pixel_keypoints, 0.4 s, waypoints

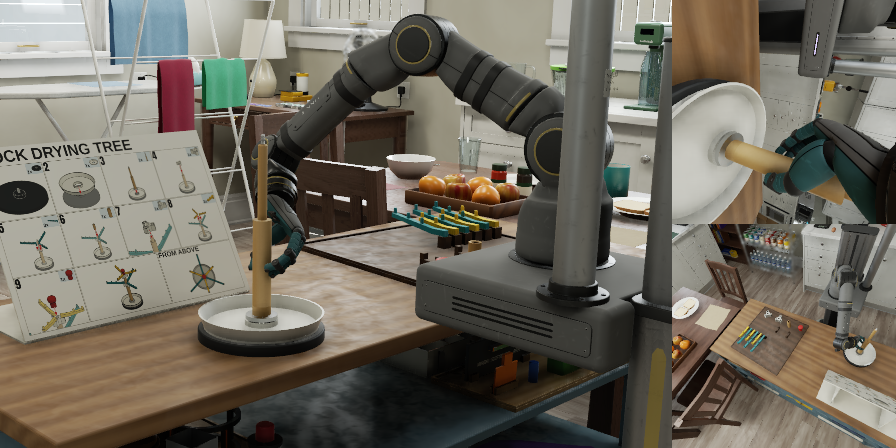R -106 63 1524, -50 76 -41, 76 16 -63, 25, tips 13 20 104, 17 57 106, 3 57 105. Base. Camera 495, 2 -98 -21

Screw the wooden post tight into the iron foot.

R481476485424559497432565501t503530488i499477491m500490496 B500500500
